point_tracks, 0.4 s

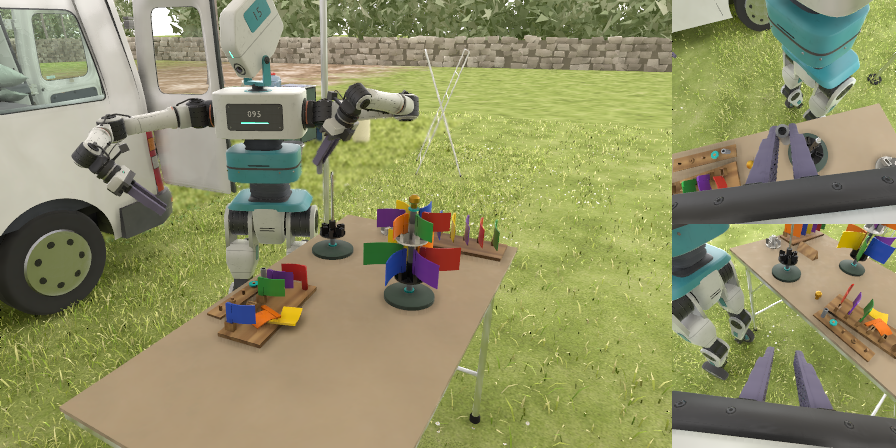R -551 -50 1519, 70 59 41, 23 36 -90, 31. L -54 -207 1566, -46 64 61, 58 -30 75, 16. Base. Camera 1527, -1 -93 -38
0: (126.7, 183.6, 1.469)
1: (160.8, 204.5, 1.542)
2: (159.2, 210.0, 1.495)
10: (335.7, 131.2, 1.492)
11: (321.9, 158.0, 1.580)
12: (315.1, 160.3, 1.552)
base: (0.000, 0.000, 0.000)

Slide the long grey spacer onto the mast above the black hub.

0: (126.7, 183.7, 1.469)
1: (160.8, 204.7, 1.542)
2: (159.2, 210.1, 1.496)
10: (344.6, 128.9, 1.523)
11: (332.3, 155.1, 1.613)
12: (328.0, 156.1, 1.600)
